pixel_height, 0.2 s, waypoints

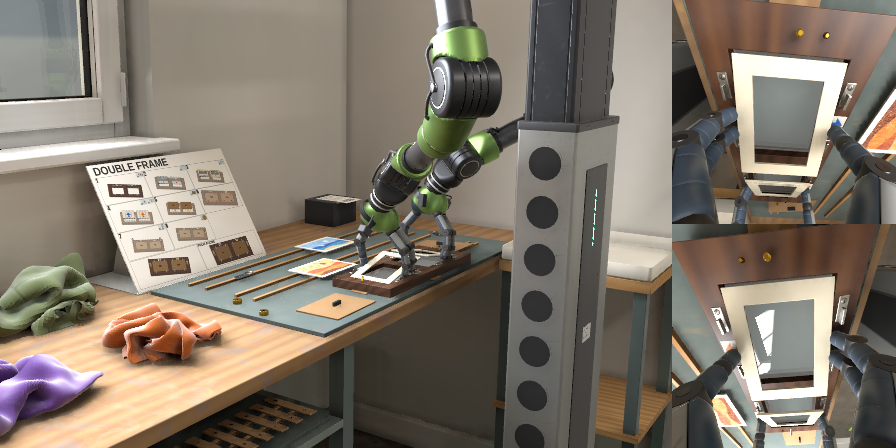R 211 460 1882, -10 98 -15, 82 0 -57, 96, tips 0 -57 145, 12 56 147, -12 57 147. L 110 460 1741, 13 97 18, -81 0 59, 96, tips 0 57 145, 12 -56 146, -12 -56 146. Base. Camera 508, 0 21 98, 100 0 0

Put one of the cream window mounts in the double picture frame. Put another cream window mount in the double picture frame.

R424249046500500500485t500507501i500494501m500494501 L384264048500500500485t500492501i500505501m500506501 B500500500
